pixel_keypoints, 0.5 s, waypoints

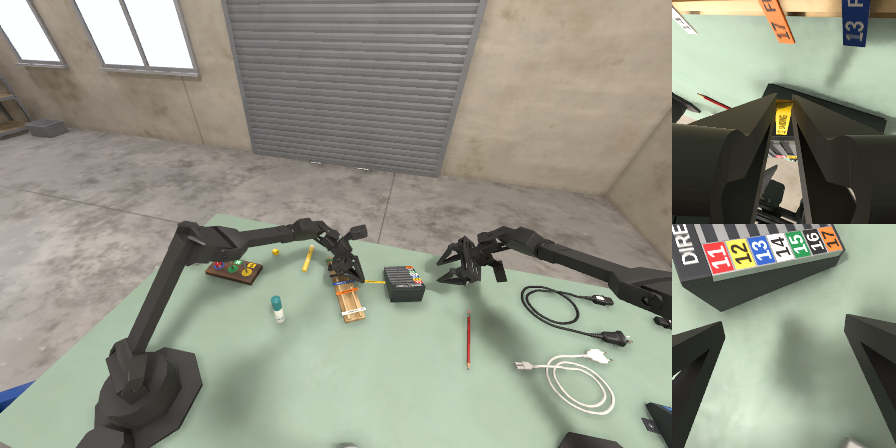R 314 142 779, -56 54 63, 28 -59 76, 66. L 79 165 791, 66 73 15, 13 -31 94, 8. Camera 680, 0 -78 -63

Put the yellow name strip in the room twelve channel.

R639541500604586500603555500 L501535493527576487527581498
